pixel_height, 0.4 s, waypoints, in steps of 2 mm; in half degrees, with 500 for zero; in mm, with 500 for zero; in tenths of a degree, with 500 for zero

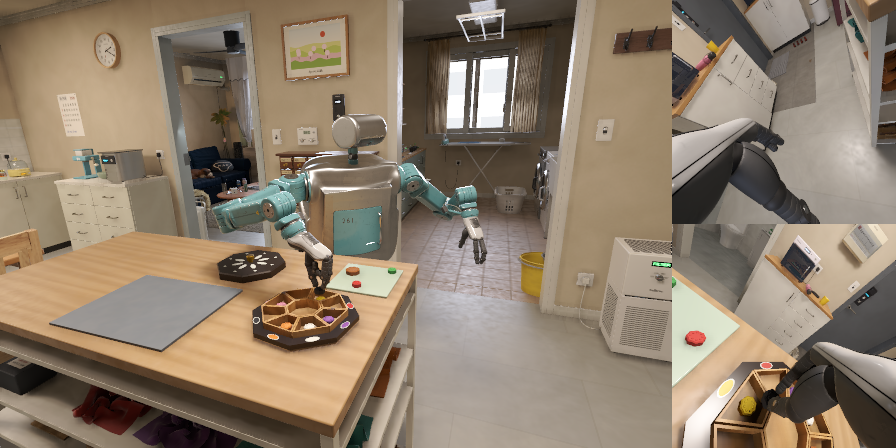R -59 408 864, 0 100 0, 83 0 -55, 2, tips 16 34 125, 16 58 126, 6 45 63. L 490 521 1322, -6 98 18, -28 -19 94, 96, tips 15 12 123, 21 -106 124, 4 -106 125. Base. Camera 1337, -1 28 96, 100 4 0

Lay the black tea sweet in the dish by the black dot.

R285291464499477501498t501509497i501492498m500500500 L468252408 B500500500
